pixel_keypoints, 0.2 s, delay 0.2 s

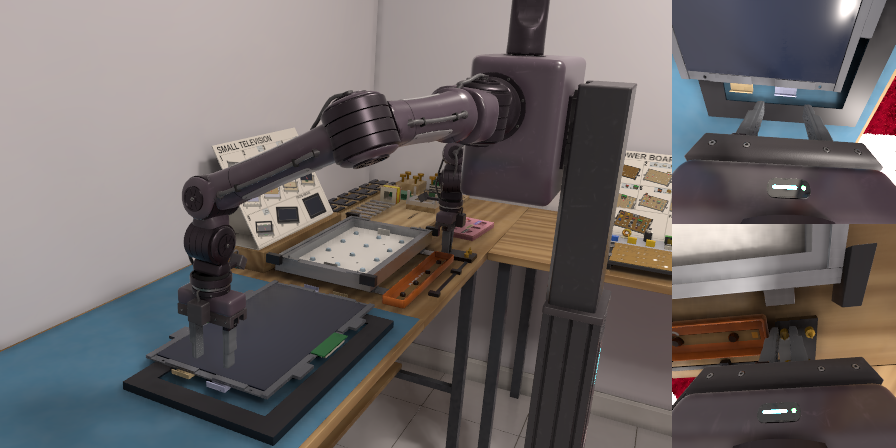R 325 74 1866, -3 95 30, 47 -25 85, 14. L -213 226 1100, -3 95 30, 88 17 -44, 56. Base. Camera 604, 3 -96 -29

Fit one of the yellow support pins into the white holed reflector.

R612475499608534503610532496 L376597500395701500360684500 B500500500
